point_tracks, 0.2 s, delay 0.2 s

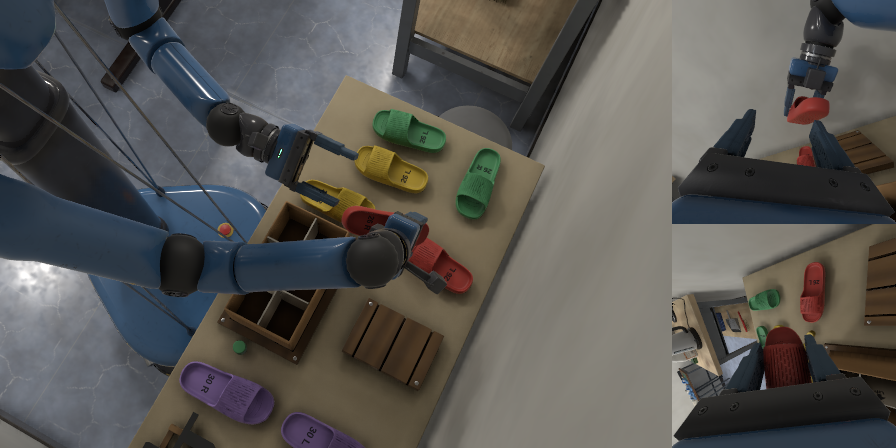R 130 20 1159, 35 -15 92, -36 89 28, 56. L 7 -79 1137, 89 43 -17, -38 88 28, 76. Base. Camera 1367, 0 -32 -95
0: (391.0, 247.1, 1.049)
1: (418.5, 214.9, 1.149)
2: (401.4, 254.0, 1.170)
10: (278.0, 147.9, 1.157)
11: (328.9, 202.0, 1.151)
12: (350.2, 151.2, 1.124)
base: (0.000, 0.000, 0.000)

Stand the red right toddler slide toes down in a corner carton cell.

0: (409.5, 221.9, 1.031)
1: (430.5, 181.2, 1.125)
2: (413.4, 218.7, 1.154)
10: (288.2, 144.4, 1.153)
11: (336.4, 200.4, 1.135)
12: (356.5, 149.8, 1.098)
